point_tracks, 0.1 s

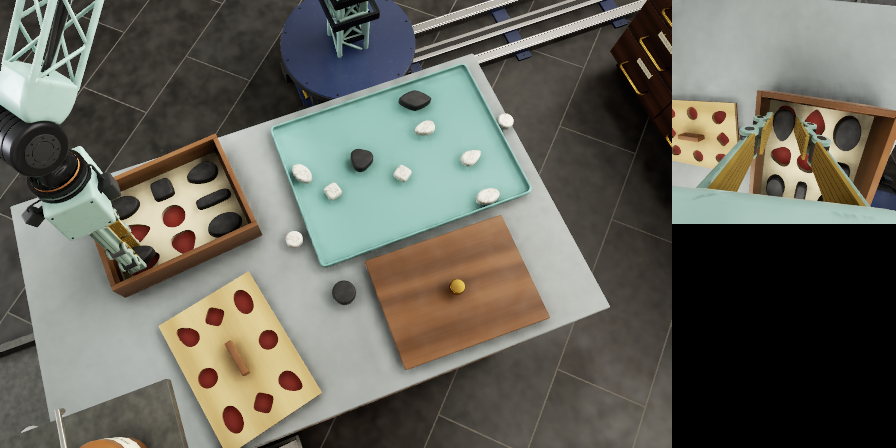R -398 54 1064, 12 52 85, -42 -75 51, 43. Camera 1083, -2 -33 -94
0: (98.8, 218.7, 0.962)
1: (132.5, 263.9, 1.048)
2: (125.3, 238.7, 1.080)

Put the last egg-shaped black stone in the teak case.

0: (102.0, 220.9, 0.972)
1: (134.6, 264.8, 1.059)
2: (127.9, 241.7, 1.089)
